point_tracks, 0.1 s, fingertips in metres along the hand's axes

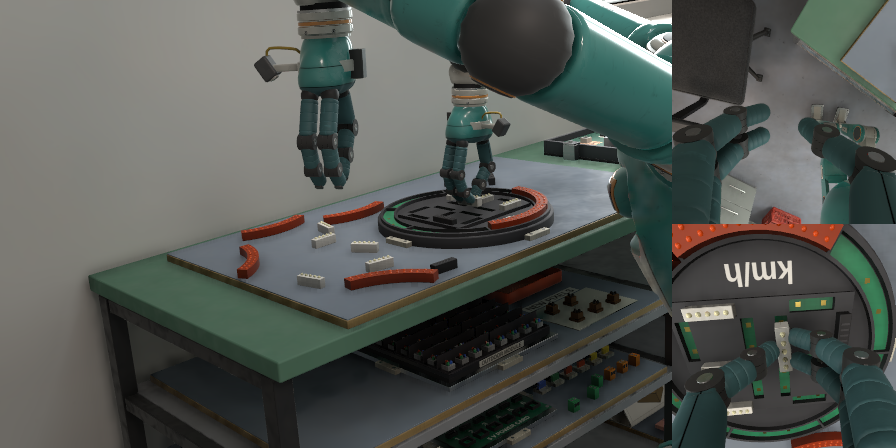R 224 -51 1533, 4 97 24, -78 18 -60, 7, tips 0 -12 145, 12 11 147, -12 12 146. L -1 -59 1025, 7 97 23, 35 -24 91, 24, tips 0 21 145, 12 -20 146, -12 -20 146. Base. Camera 463, -9 -96 -27
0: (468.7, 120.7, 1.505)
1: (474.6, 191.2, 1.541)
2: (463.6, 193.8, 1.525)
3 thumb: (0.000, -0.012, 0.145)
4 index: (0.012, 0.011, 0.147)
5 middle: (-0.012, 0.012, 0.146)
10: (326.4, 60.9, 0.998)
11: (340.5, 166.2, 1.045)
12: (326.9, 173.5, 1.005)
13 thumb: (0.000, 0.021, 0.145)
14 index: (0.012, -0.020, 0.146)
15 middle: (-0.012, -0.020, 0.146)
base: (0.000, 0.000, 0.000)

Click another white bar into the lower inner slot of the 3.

0: (468.5, 123.8, 1.505)
1: (473.5, 194.7, 1.539)
2: (465.1, 196.6, 1.527)
3 thumb: (0.000, 0.003, 0.138)
4 index: (0.012, -0.001, 0.141)
5 middle: (-0.012, 0.001, 0.142)
10: (326.7, 60.9, 0.998)
11: (340.7, 166.2, 1.045)
12: (327.2, 173.5, 1.006)
